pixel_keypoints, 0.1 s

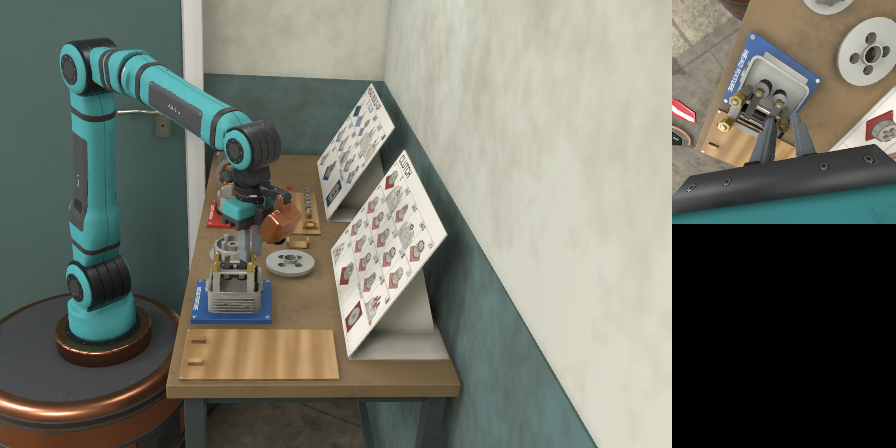R -169 56 1374, -7 90 44, 65 -29 70, 22. Camera 776, 7 -90 -44

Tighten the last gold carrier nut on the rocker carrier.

R416457500413547497416532503
